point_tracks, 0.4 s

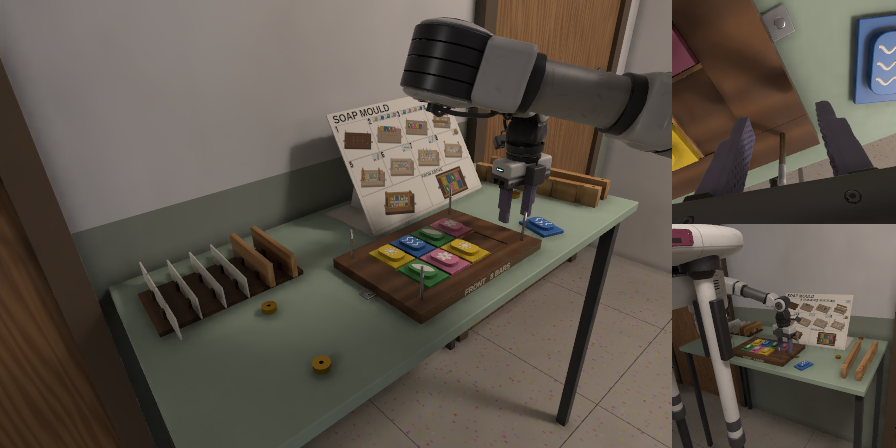R 376 -23 853, 7 90 44, 91 -24 34, 50. Base. Camera 445, -7 -90 -44
0: (521.9, 157.0, 0.800)
1: (501.3, 216.1, 0.841)
2: (526.5, 208.6, 0.865)
base: (0.000, 0.000, 0.000)

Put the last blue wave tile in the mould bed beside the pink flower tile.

0: (550.6, 154.7, 0.846)
1: (528.5, 210.1, 0.891)
2: (554.4, 204.3, 0.908)
